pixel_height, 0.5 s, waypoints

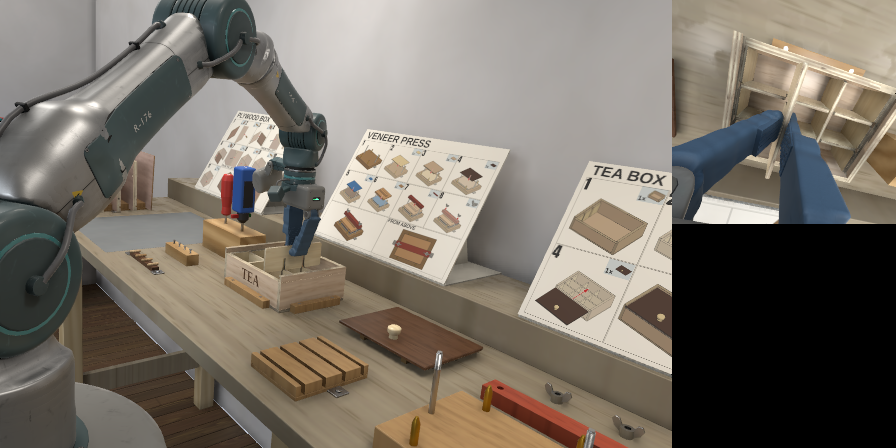R -58 311 1091, 0 100 0, -63 0 77, 3. Base. Camera 398, 2 22 98, 100 -9 0

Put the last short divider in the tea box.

R291274042500500500497 B500500500
